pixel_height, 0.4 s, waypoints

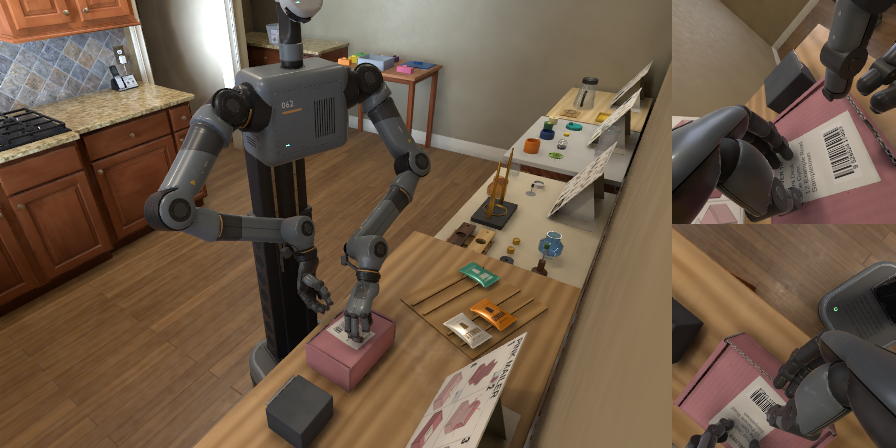R -43 834 888, 66 47 -59, -45 87 18, 18, tips 17 30 124, 25 64 125, 6 64 125, -13 40 66. L 53 868 822, 16 98 -14, 46 5 89, 32, tips 16 -23 124, 26 -71 125, 6 -71 124, -13 -40 66. Base. Camera 971, -1 54 84, 100 2 0

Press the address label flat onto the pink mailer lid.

R324304137500500500501t500500499i500500500m500500500r500500500 L361331101500492500502t500502499i500500500m500501500r500500500 B500500500
